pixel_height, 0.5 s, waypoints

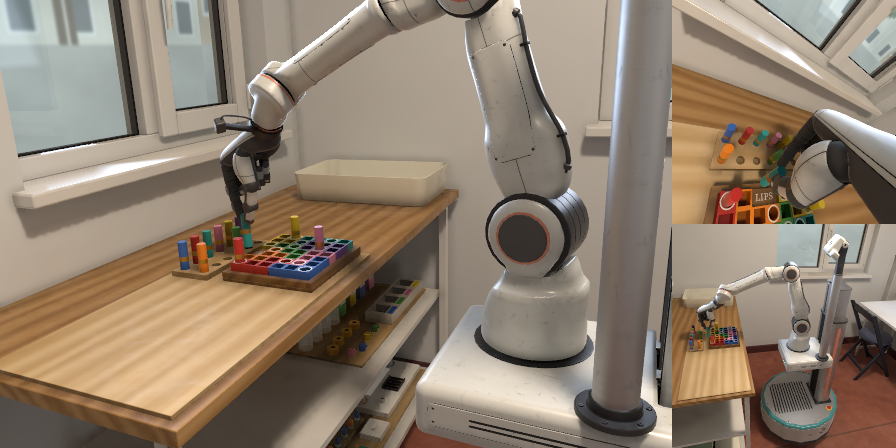R -209 299 1194, -2 100 2, -58 -3 82, 4, tips 22 47 176, 22 82 178, 9 62 91, -14 58 81, -31 58 73. Base. Camera 426, -1 27 96, 100 5 0

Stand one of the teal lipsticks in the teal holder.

R297200138492501494496t501512497i501490497m500502498r500503498l500501499 B500500500
